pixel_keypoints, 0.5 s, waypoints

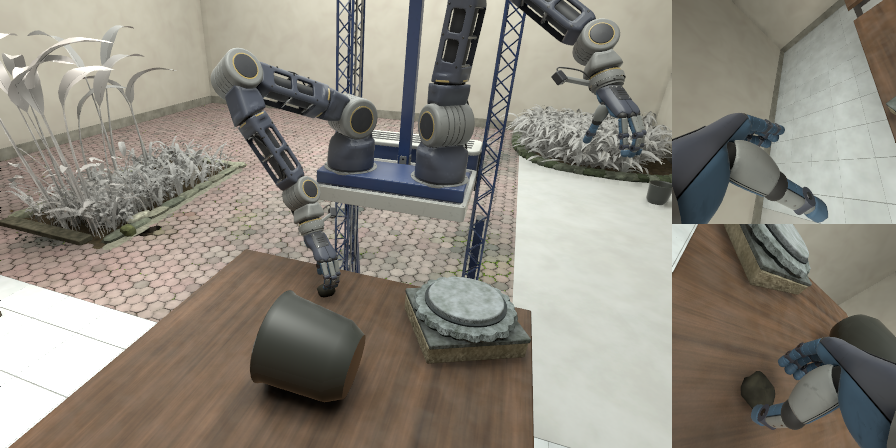R -23 132 1080, -1 90 44, 50 38 -77, 53, tips 13 7 104, 17 73 105, 3 73 105, -10 75 102. L 556 -162 889, -1 90 43, -28 -42 86, 81, tips 13 10 103, 18 -89 104, 3 -89 105, -11 -90 102. Camera 639, 1 -90 -44

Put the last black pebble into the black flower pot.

R491534515484586512497605518t500502500i500497500m500497500r500496500 L785291500
